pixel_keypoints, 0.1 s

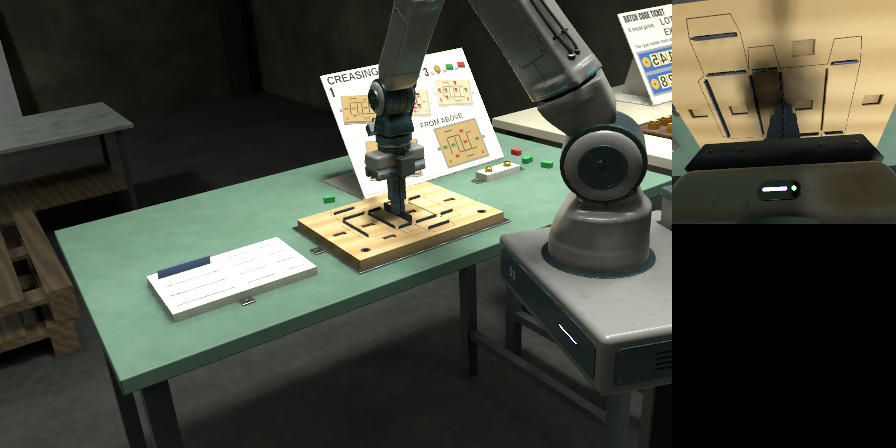R 123 -34 1301, 9 92 38, 87 -26 42, 1. Base. Camera 517, -10 -92 -38

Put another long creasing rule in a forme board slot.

R557391501557478503564476501 B500500500
